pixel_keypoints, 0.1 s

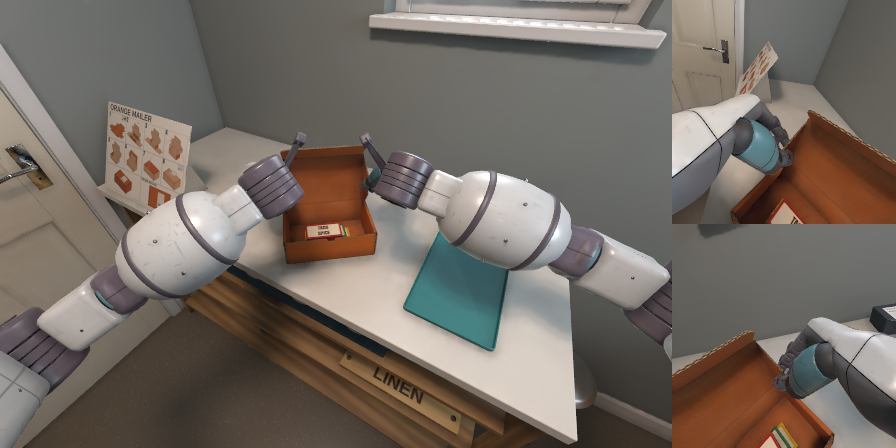R 90 -105 735, -47 19 86, 74 -45 50, 3, tips 25 43 154, 30 68 156, 6 64 153. L -137 -92 706, 30 10 95, 90 30 -32, 2, tips 24 -45 153, 30 -71 155, 6 -64 153. Base. Head -2 42. Camera 1465, 0 -75 -67

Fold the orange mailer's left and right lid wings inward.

R556423498526448504530444498t498511497i499491497m500501500 L427432503454452506449450502t497492498i500510497m500499500 B500500500
